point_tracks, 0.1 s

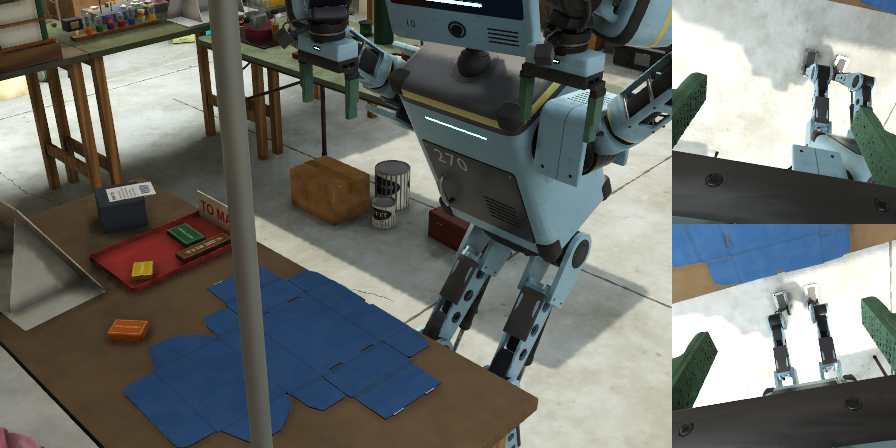R -12 -218 1435, 2 88 48, -66 -35 67, 110. L 349 -158 1252, 2 88 48, -65 -35 67, 110. Base. Camera 956, -2 -88 -48
0: (326.6, 36.9, 1.377)
1: (352.3, 111.7, 1.392)
2: (305.6, 93.7, 1.479)
10: (564.8, 48.0, 1.194)
11: (522.4, 112.1, 1.295)
12: (591.7, 134.1, 1.208)
base: (0.000, 0.000, 0.000)

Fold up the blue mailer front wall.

0: (328.6, 45.7, 1.394)
1: (345.2, 117.1, 1.416)
2: (315.2, 104.8, 1.480)
10: (566.4, 56.1, 1.193)
11: (518.9, 119.6, 1.290)
12: (588.0, 143.9, 1.204)
